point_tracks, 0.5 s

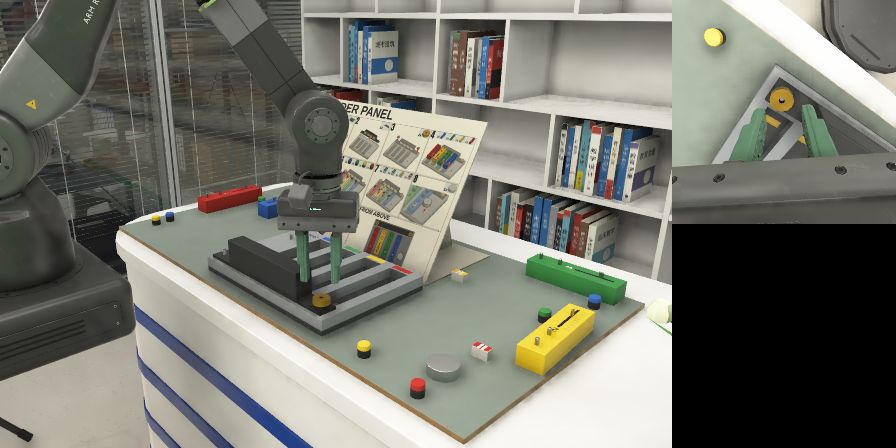R -23 72 880, 1 94 34, -99 -4 14, 34. Base. Camera 465, -1 -94 -34
0: (317.5, 193.7, 0.839)
1: (337.4, 272.8, 0.876)
2: (301.1, 270.9, 0.884)
base: (0.000, 0.000, 0.000)

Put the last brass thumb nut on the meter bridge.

0: (292.7, 149.8, 0.925)
1: (314.6, 222.1, 0.968)
2: (276.4, 221.7, 0.971)
